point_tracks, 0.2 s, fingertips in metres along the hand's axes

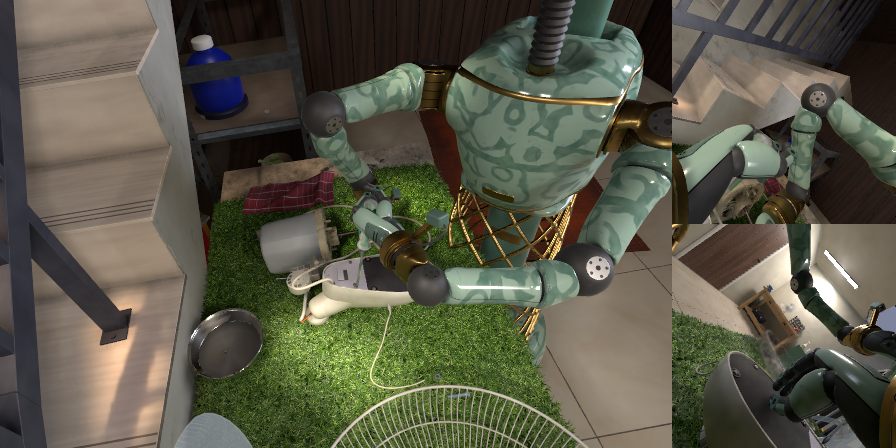R 126 86 805, 15 96 25, 36 18 -92, 5, tips 14 32 103, 18 50 105, 4 50 105. L 71 -53 683, 23 -64 73, 97 15 -18, 0, tips 30 -57 88, 16 -32 53, 5 -32 51. Camera 740, -10 -70 -71
0: (391.2, 207.9, 0.775)
1: (395.0, 264.2, 0.817)
2: (401.4, 267.8, 0.794)
3 thumb: (0.014, 0.032, 0.103)
4 index: (0.018, 0.050, 0.105)
5 middle: (0.004, 0.050, 0.105)
10: (364.1, 239.1, 0.595)
11: (382.7, 192.4, 0.681)
12: (371.0, 190.8, 0.684)
13 thumb: (0.030, -0.057, 0.088)
14 index: (0.016, -0.032, 0.053)
15 middle: (0.005, -0.032, 0.051)

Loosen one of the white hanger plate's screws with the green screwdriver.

0: (390.6, 210.5, 0.780)
1: (391.1, 264.5, 0.833)
2: (403.7, 271.8, 0.787)
3 thumb: (0.012, 0.006, 0.106)
4 index: (0.018, 0.049, 0.105)
10: (358.6, 236.8, 0.596)
11: (387.5, 193.6, 0.678)
12: (376.1, 191.0, 0.683)
13 thumb: (0.028, -0.061, 0.085)
14 index: (0.016, -0.034, 0.049)
15 middle: (0.005, -0.034, 0.047)
